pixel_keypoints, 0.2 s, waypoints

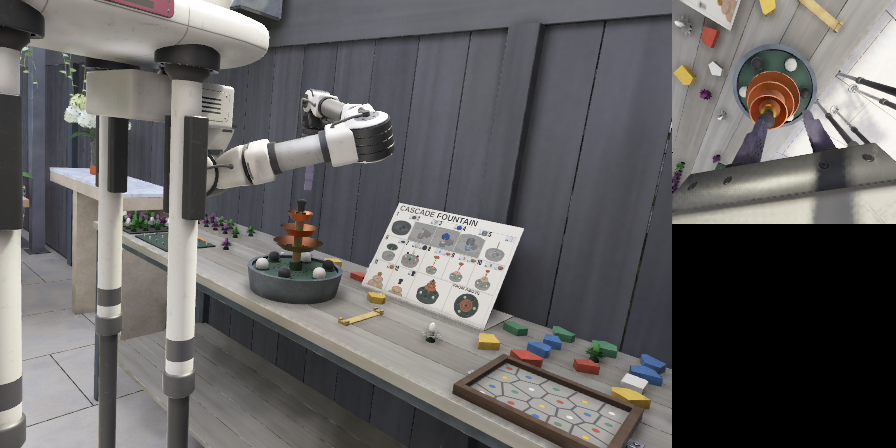R -76 -109 1314, -11 98 18, 2 18 -98, 50. Base. Camera 446, 11 -98 -17

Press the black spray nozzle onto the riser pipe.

R482371469478435470477439469 B500500500
